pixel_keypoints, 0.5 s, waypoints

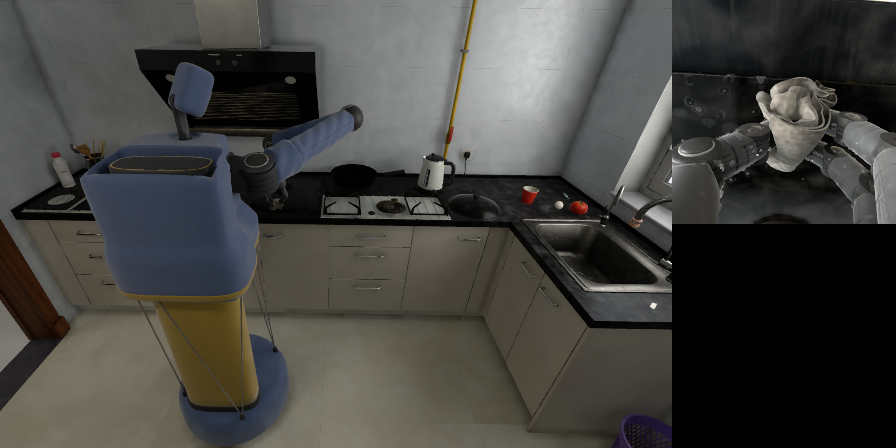R -333 -123 1886, -1 75 66, -100 -2 0, 16, tips 0 -11 176, 15 31 177, -15 25 178. Base. Camera 1754, 1 -85 -53

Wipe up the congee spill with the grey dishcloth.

R452442497455468497452468497t500506497i500497500m500492497 B500500500
